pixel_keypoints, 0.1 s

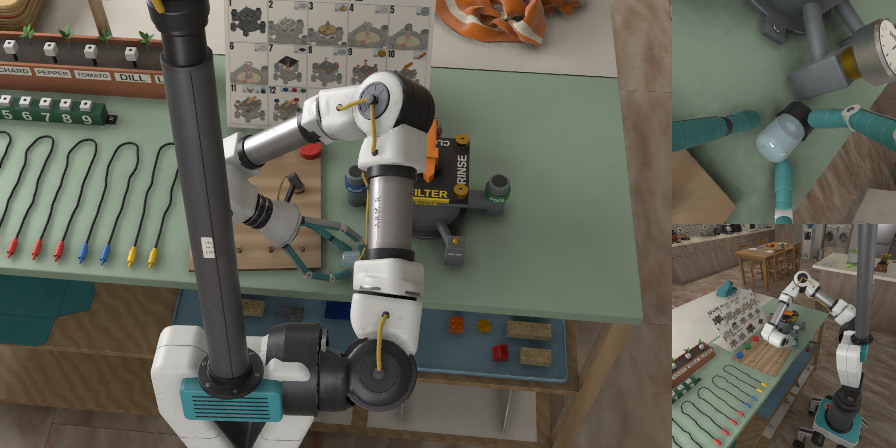R 28 62 1652, 77 39 51, 29 50 -81, 45, tips 0 -29 199, 25 15 199, -25 14 199. Base. Camera 1411, -2 -57 -82

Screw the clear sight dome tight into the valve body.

R464511500508533501519563499t500498500i500500500m499500500 B500500500
